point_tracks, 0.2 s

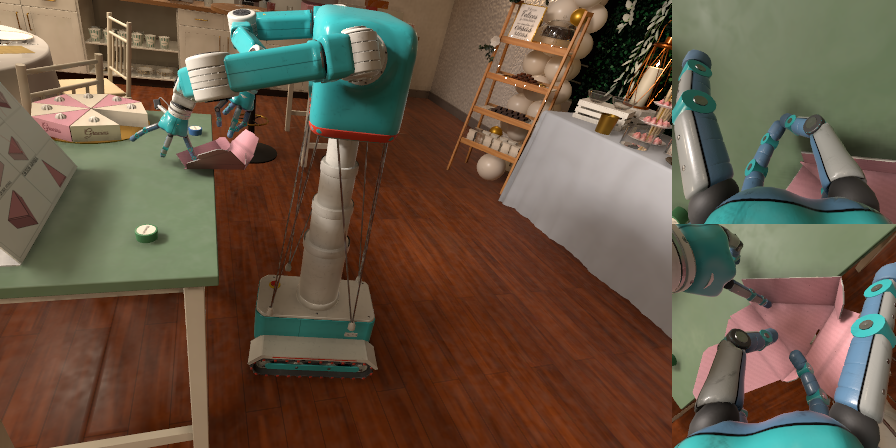R -326 -290 1189, -55 77 33, 78 34 53, 22, tips 0 -18 123, 95 0 109, 0 18 123, -93 0 111. L -502 -209 1168, -50 77 40, -19 -55 81, 0, tips 0 4 122, 86 0 116, 0 -7 123, -94 0 111. Base. Camera 1346, 15 -84 -52
0: (244.5, 89.8, 1.150)
1: (218.4, 121.8, 1.178)
2: (231.5, 128.4, 1.200)
3: (0.000, -0.018, 0.123)
4: (0.095, 0.000, 0.109)
5: (0.000, 0.018, 0.123)
6: (-0.093, 0.000, 0.111)
10: (176.9, 115.4, 1.120)
11: (163.4, 150.1, 1.176)
12: (162.4, 152.9, 1.160)
13: (0.000, 0.004, 0.122)
14: (0.086, 0.000, 0.116)
15: (0.000, -0.007, 0.123)
16: (-0.094, 0.000, 0.111)
base: (0.000, 0.000, 0.000)

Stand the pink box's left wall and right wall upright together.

0: (244.3, 89.8, 1.150)
1: (218.3, 121.9, 1.178)
2: (231.3, 128.5, 1.200)
4: (0.097, 0.000, 0.108)
6: (-0.096, 0.000, 0.108)
10: (176.1, 117.5, 1.122)
11: (162.4, 151.9, 1.179)
12: (161.4, 154.7, 1.162)
13: (0.000, 0.001, 0.121)
15: (0.000, -0.002, 0.121)
16: (-0.090, 0.000, 0.113)
